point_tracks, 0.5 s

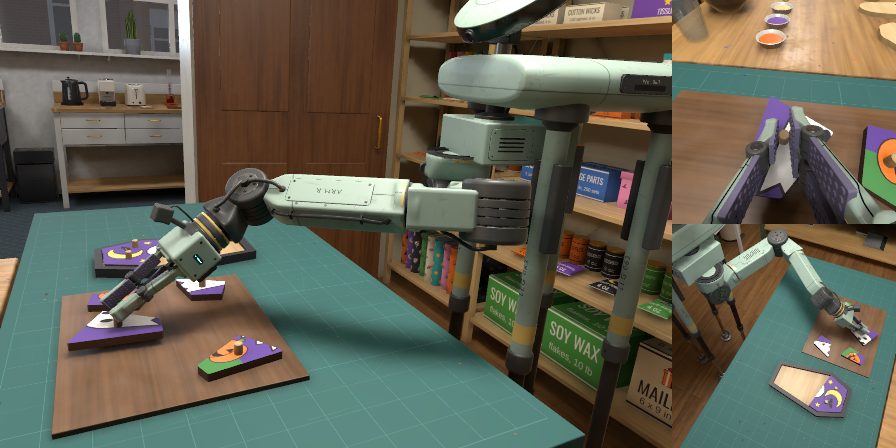R -305 117 724, -72 64 -27, -54 -27 80, 11. Base. Camera 393, 5 -96 -29
0: (187.9, 249.4, 0.757)
1: (123.4, 309.1, 0.712)
2: (119.0, 300.6, 0.737)
base: (0.000, 0.000, 0.000)

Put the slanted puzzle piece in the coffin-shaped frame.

0: (197.3, 210.6, 0.819)
1: (139.1, 263.3, 0.775)
2: (135.4, 259.3, 0.790)
